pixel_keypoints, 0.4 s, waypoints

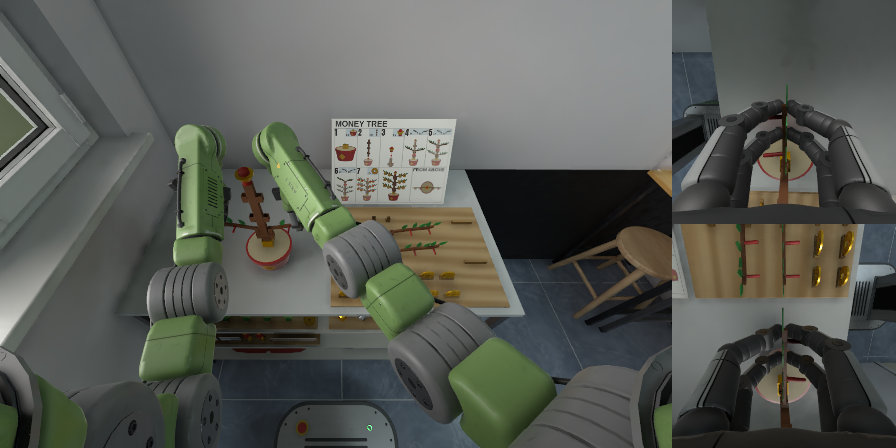R -79 -5 768, 18 63 76, 2 77 -64, 0, tips 18 -7 146, 18 9 146, -18 8 146, -18 -8 146. L -331 -7 764, -21 62 76, 2 -77 63, 0, tips 19 8 146, 18 -7 146, -18 -6 146, -18 9 146. Base. Head 0 52. Camera 789, 0 -61 -79

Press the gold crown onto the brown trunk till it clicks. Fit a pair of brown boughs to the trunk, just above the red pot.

R458450500471490504470502497t500497500i500501500m500501500r500497500 L374449500380489503377501497t500503500i500498500m500499500r500502500 B500500500
